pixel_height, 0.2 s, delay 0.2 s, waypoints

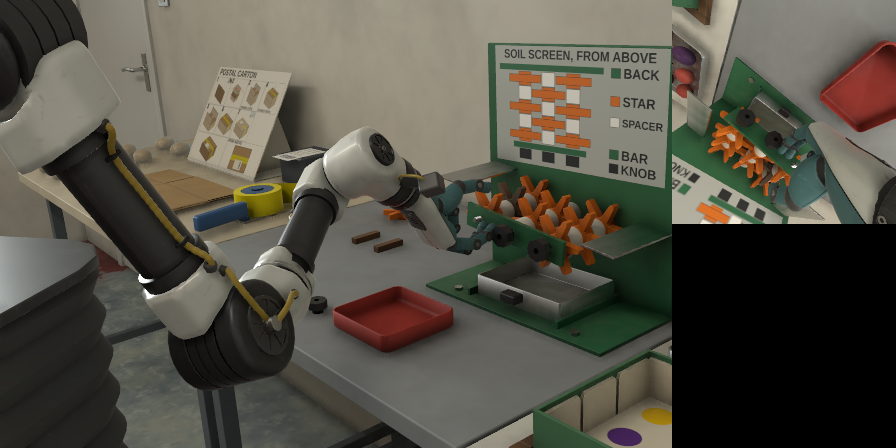R 183 321 1042, 82 0 57, 0 100 0, 43, tips 15 17 124, 23 75 125, 6 75 125, -10 40 66, -22 39 60. Base. Camera 480, -2 30 95, 100 8 0

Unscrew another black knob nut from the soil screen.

R497229134500500500503t500499500i502504500m500501500r500500500l500500499 B500500500
